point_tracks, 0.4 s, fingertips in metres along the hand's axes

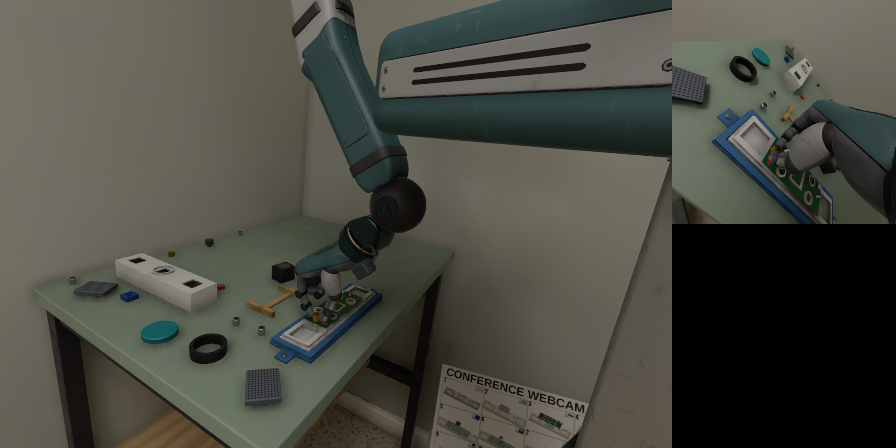R -32 149 571, -4 93 35, -88 -20 43, 2, tips 16 33 124, 16 58 125, 6 44 72. Base. Camera 1133, 8 -96 -26
0: (317.6, 246.4, 0.528)
1: (321.4, 313.3, 0.566)
2: (310.1, 309.2, 0.575)
3 thumb: (0.016, 0.033, 0.124)
4 index: (0.016, 0.058, 0.125)
5 middle: (0.006, 0.044, 0.072)
base: (0.000, 0.000, 0.000)

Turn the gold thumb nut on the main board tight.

0: (350.8, 249.5, 0.561)
1: (319.2, 314.6, 0.563)
2: (315.6, 308.5, 0.581)
3 thumb: (0.020, 0.046, 0.120)
4 index: (0.017, 0.048, 0.121)
5 middle: (0.006, 0.044, 0.067)
